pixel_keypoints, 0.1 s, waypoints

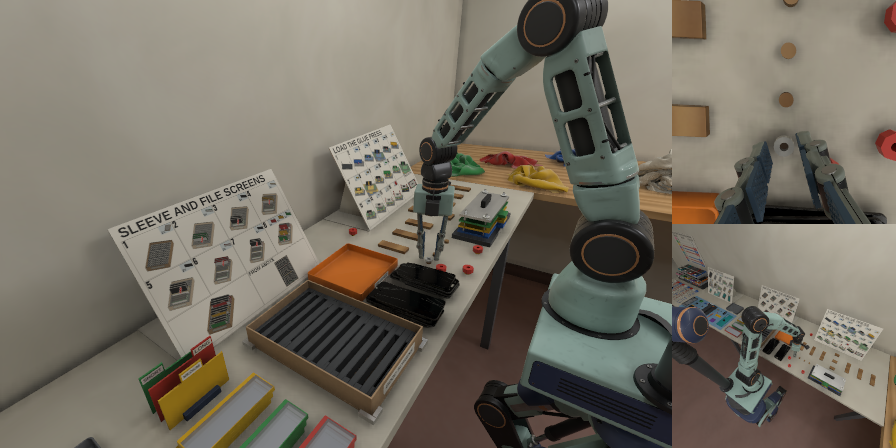R 256 74 968, 5 90 44, 95 10 -30, 28. Base. Camera 1360, -5 -90 -44

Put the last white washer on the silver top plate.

R595487506583544506601547506 B500500500
